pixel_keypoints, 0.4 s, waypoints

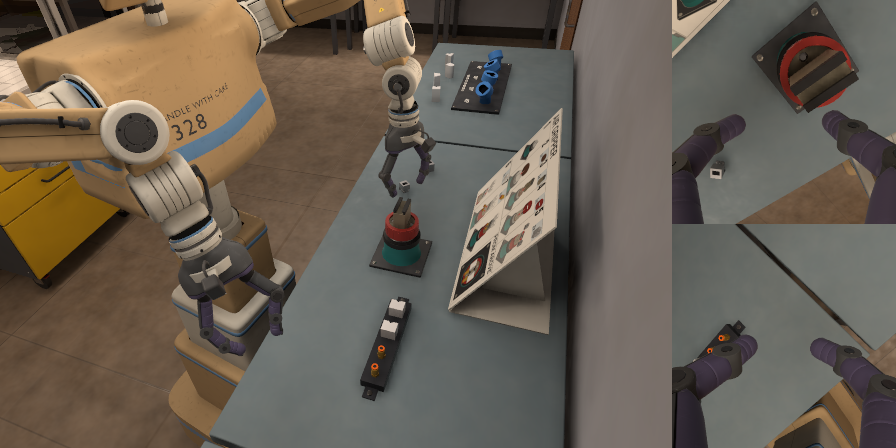R -109 153 650, 39 84 38, -89 45 -8, 39, tips 0 -28 146, 0 28 147. L 153 -86 1030, 12 79 59, -83 41 -38, 57, tips 0 37 146, 0 -37 147. Base. Camera 780, -7 -76 -64

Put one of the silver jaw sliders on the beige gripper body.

R377559501440648500398680500i500500500 L566330576576408562579397558t500478496i500531493 B500500501
